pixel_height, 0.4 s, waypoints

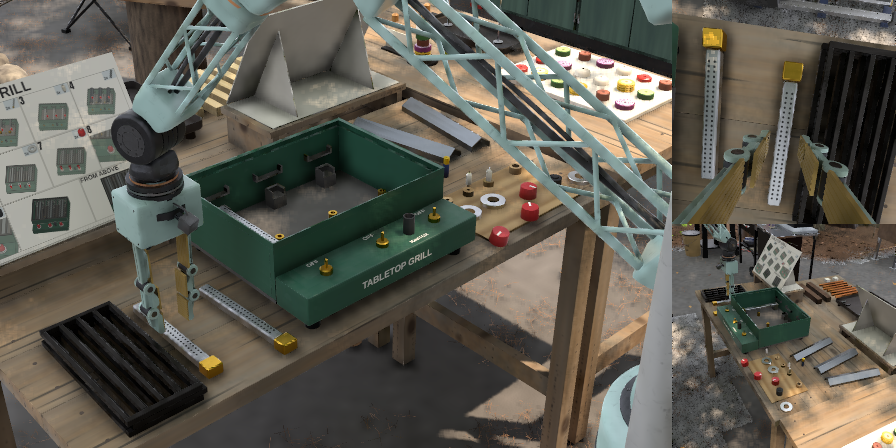R -297 977 1356, 0 100 0, -76 0 -65, 44. Base. Camera 1043, -1 51 86, 100 2 0

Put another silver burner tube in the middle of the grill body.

R173328027500500500500
